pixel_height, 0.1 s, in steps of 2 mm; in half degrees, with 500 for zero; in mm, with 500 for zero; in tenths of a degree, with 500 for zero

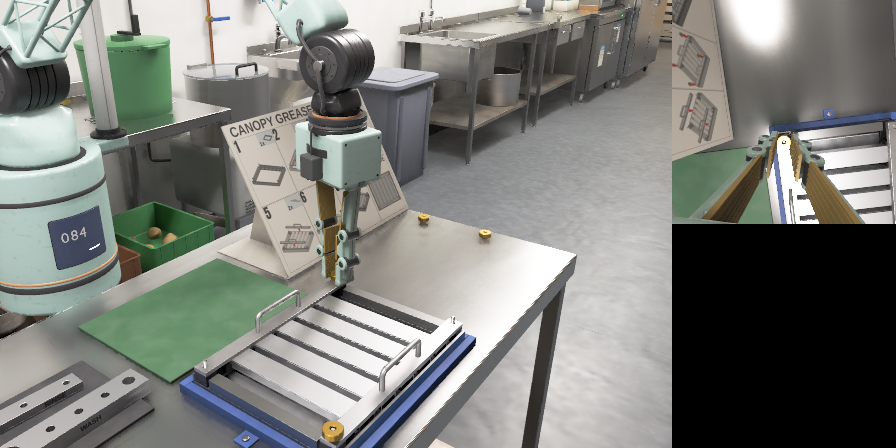R 2 483 908, 0 100 0, 61 0 -79, 24. Base. Camera 1422, 0 41 91, 100 0 0

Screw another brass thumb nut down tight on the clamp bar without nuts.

R337265470500542500492 B500500500
